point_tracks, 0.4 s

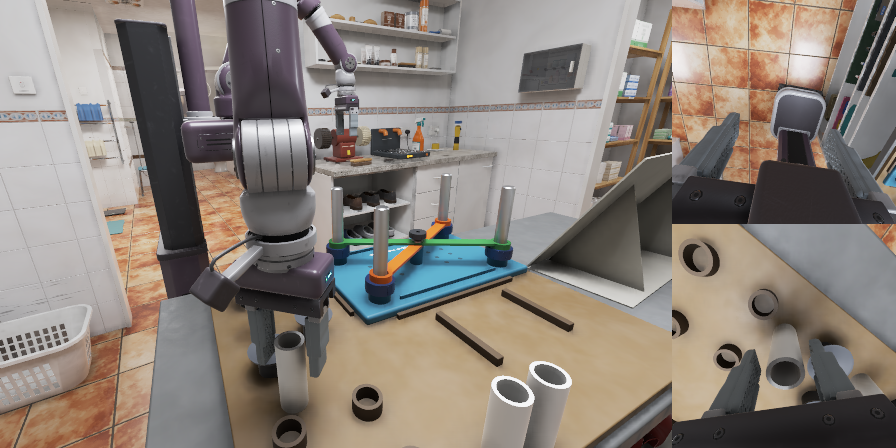R -51 149 360, 2 95 33, -95 -8 30, 54. L 38 -335 1148, 2 95 32, 43 28 -86, 94. Base. Camera 1192, -2 -95 -32
0: (282.5, 258.1, 0.321)
1: (320.8, 359.9, 0.349)
2: (262.0, 346.8, 0.371)
10: (345.1, 96.0, 1.109)
11: (352.9, 131.8, 1.099)
12: (338.6, 130.8, 1.197)
base: (0.000, 0.000, 0.000)

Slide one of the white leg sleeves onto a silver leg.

0: (282.7, 257.7, 0.322)
1: (299.9, 354.6, 0.357)
2: (281.5, 350.6, 0.364)
10: (345.0, 96.0, 1.109)
11: (352.9, 131.8, 1.099)
12: (338.6, 130.8, 1.197)
